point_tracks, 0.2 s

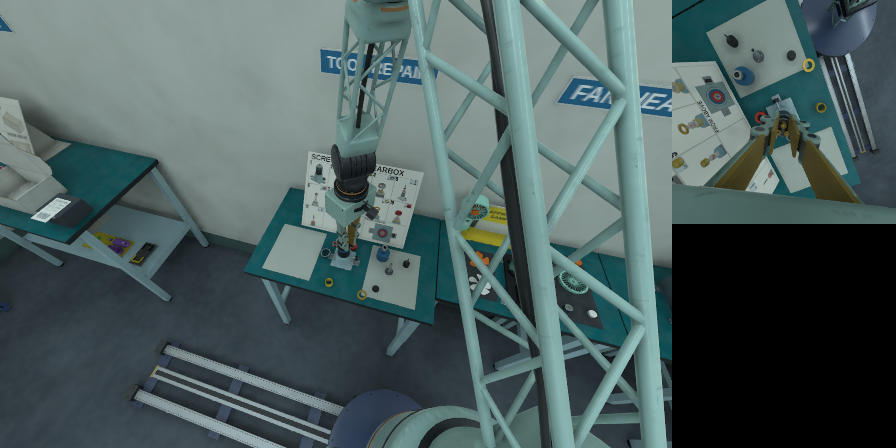R 39 57 870, 0 61 79, -74 53 -41, 20. Camera 864, 0 -61 -79
0: (348.3, 217.6, 0.775)
1: (351.2, 236.8, 0.878)
2: (342.5, 243.5, 0.862)

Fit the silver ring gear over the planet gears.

0: (348.2, 215.9, 0.768)
1: (351.1, 235.5, 0.872)
2: (342.4, 242.2, 0.855)
